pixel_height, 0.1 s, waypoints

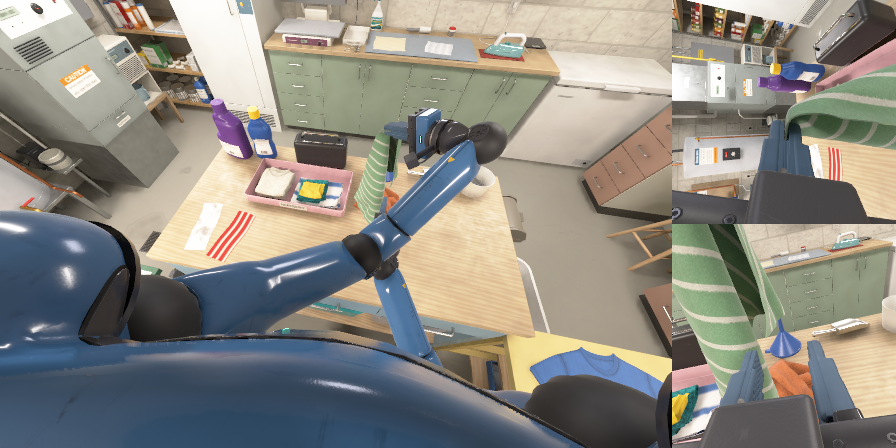R 178 563 424, 27 12 96, 96 0 -27, 41. L 141 358 509, -59 37 72, 24 93 -28, 2. Base. Camera 851, 0 85 53, 100 0 0

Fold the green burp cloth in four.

R392200290500503500500 L391128493500498500498 B500500500
